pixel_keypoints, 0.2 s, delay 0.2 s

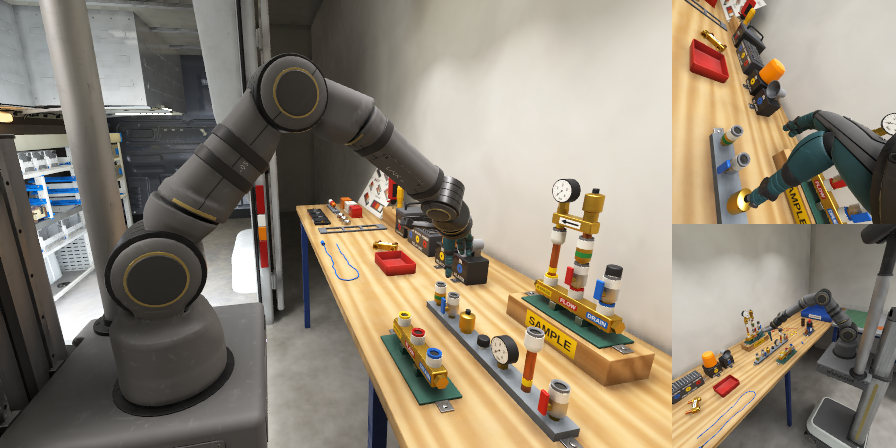R 263 82 742, 14 91 40, 61 -40 69, 81, tips 13 -10 103, 20 89 104, 5 90 105. Base. Camera 447, -1 -96 -27

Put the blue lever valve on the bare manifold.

R603481567598569559611537561 B500500500
